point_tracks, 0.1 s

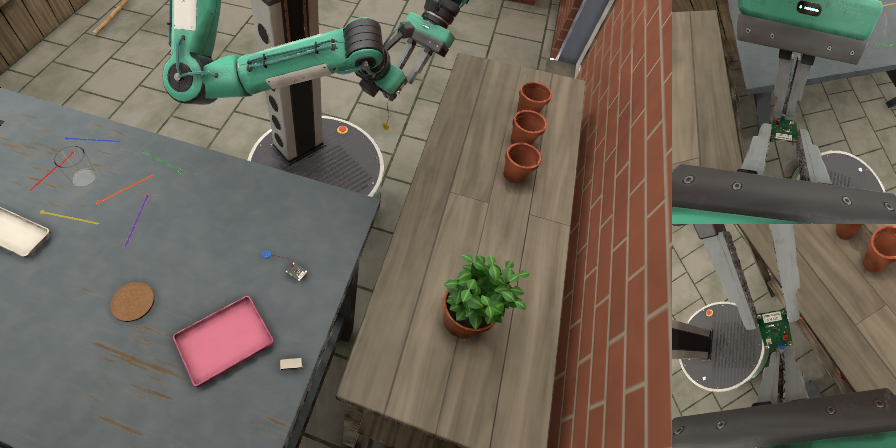R 124 -300 1048, 34 18 92, 72 58 -38, 3. L 158 -346 1050, -48 82 31, -73 -58 38, 29. Camera 902, 0 -55 -84
0: (375.0, 66.7, 0.937)
1: (384.9, 90.4, 1.052)
2: (392.6, 95.2, 1.043)
10: (432.0, 23.5, 1.012)
11: (395.2, 68.5, 1.059)
12: (411.8, 78.0, 1.040)

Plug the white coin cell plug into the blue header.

0: (375.7, 66.2, 0.937)
1: (386.5, 89.7, 1.052)
2: (393.1, 93.8, 1.044)
10: (432.1, 23.5, 1.012)
11: (396.8, 69.4, 1.057)
12: (410.0, 77.0, 1.042)
